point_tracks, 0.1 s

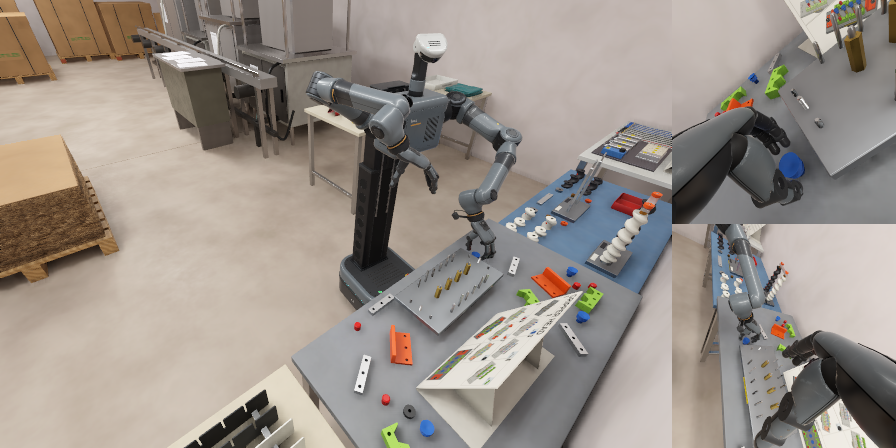R 236 -123 976, -1 80 60, 100 3 -2, 96, tips 17 -13 122, 29 106 123, 6 107 125, -18 107 121. L 570 113 1273, -4 79 61, -63 -49 60, 48, tips 17 -15 123, 26 -79 124, 6 -79 124, -13 -40 67. Base. Camera 898, 2 -79 -61
0: (417.5, 147.0, 0.904)
1: (392.2, 182.9, 0.977)
2: (429.6, 184.0, 0.975)
3: (0.017, -0.013, 0.122)
4: (0.029, 0.106, 0.123)
5: (0.006, 0.107, 0.125)
6: (-0.018, 0.107, 0.121)
10: (485.4, 227.8, 1.200)
11: (468.2, 246.5, 1.293)
12: (483.2, 255.6, 1.253)
13: (0.017, -0.015, 0.123)
14: (0.026, -0.079, 0.124)
15: (0.006, -0.079, 0.124)
16: (-0.013, -0.040, 0.067)
base: (0.000, 0.000, 0.000)

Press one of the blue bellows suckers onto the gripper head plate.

0: (417.4, 147.1, 0.904)
1: (392.1, 183.0, 0.977)
2: (429.6, 184.1, 0.975)
4: (0.029, 0.106, 0.124)
10: (484.5, 229.8, 1.206)
11: (467.4, 248.3, 1.299)
12: (482.3, 257.4, 1.259)
